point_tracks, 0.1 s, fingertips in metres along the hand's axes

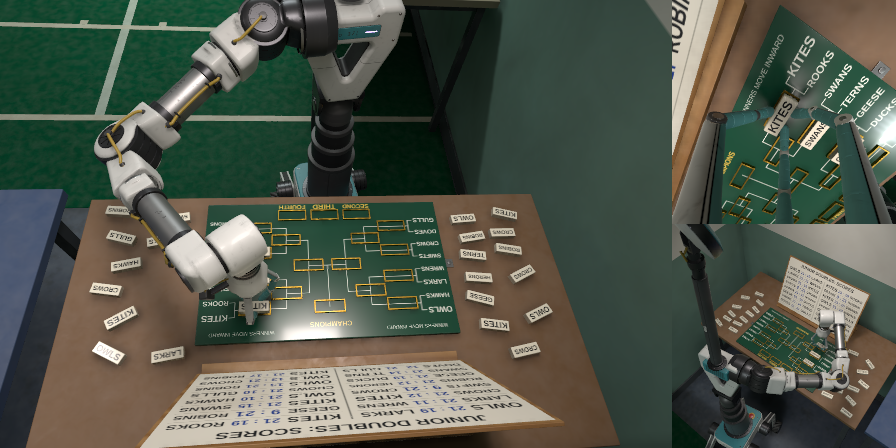R -183 177 928, -8 50 86, -7 -87 49, 25, tips 0 -23 200, 15 9 199, -14 9 199. Base. Camera 1743, 8 -50 -87
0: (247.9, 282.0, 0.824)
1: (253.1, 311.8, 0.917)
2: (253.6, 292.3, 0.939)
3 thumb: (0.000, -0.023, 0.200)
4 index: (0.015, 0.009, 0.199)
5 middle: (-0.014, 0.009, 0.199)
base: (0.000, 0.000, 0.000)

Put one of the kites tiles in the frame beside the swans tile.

0: (248.4, 283.3, 0.831)
1: (253.5, 309.3, 0.928)
2: (253.8, 296.6, 0.942)
3 thumb: (0.000, -0.012, 0.197)
4 index: (0.014, 0.003, 0.198)
5 middle: (-0.012, 0.003, 0.198)
